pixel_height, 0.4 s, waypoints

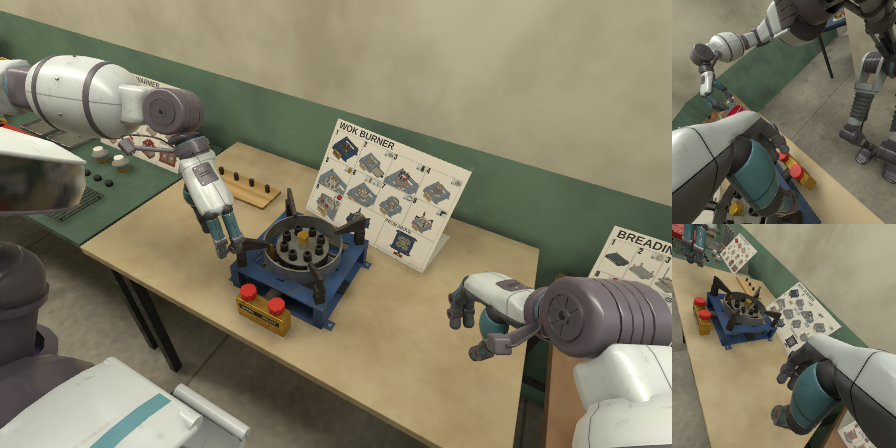R 255 526 319, 0 100 -1, -13 1 99, 36, tips 21 30 153, 34 86 154, 9 87 154. L -211 540 533, 1 100 1, -68 0 74, 61, tips 21 -17 153, 34 -98 154, 9 -98 154. Base. Camera 768, 4 68 74, 100 -6 0

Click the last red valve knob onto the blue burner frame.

R469334241500500500501t500500500i500499500 L204230228499500502499t500500500i499501500m500500500 B500500500
